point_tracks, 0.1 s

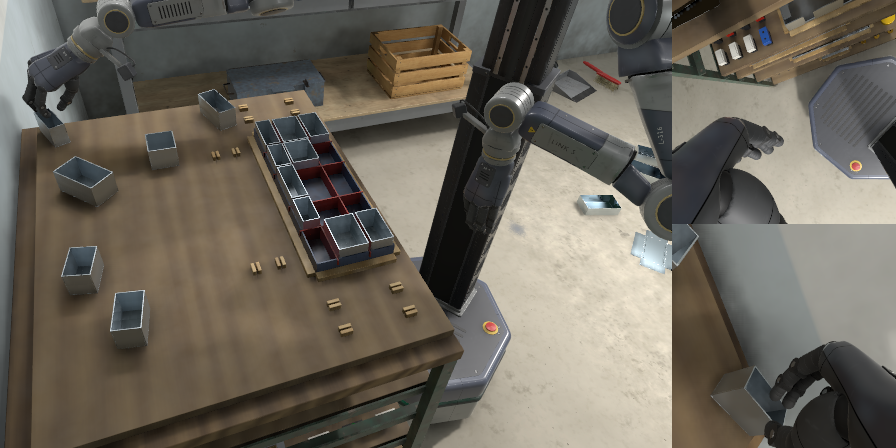R -574 -237 1065, -45 50 74, -66 37 -66, 18, tips 15 30 124, 24 63 126, 7 64 125, -10 40 66, -22 40 60. L 316 -49 1075, 48 31 82, 59 -81 -4, 96, tips 15 12 123, 21 -106 124, 4 -106 125, -13 -107 122, -28 -104 102. Base. Camera 1576, 6 -71 -70
0: (55.5, 63.6, 0.977)
1: (61.1, 104.3, 1.078)
2: (42.2, 108.5, 1.053)
3: (0.015, 0.030, 0.124)
4: (0.024, 0.063, 0.126)
5: (0.007, 0.064, 0.125)
6: (-0.010, 0.040, 0.066)
7: (-0.022, 0.040, 0.060)
10: (474.2, 176.4, 0.976)
11: (506.5, 175.9, 1.072)
12: (472.5, 221.8, 1.077)
13: (0.015, 0.012, 0.123)
14: (0.021, -0.106, 0.124)
15: (0.004, -0.106, 0.125)
16: (-0.013, -0.107, 0.122)
17: (-0.028, -0.104, 0.102)
base: (0.000, 0.000, 0.000)

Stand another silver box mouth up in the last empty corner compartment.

0: (55.7, 64.2, 0.976)
1: (61.5, 104.8, 1.077)
2: (42.3, 109.1, 1.052)
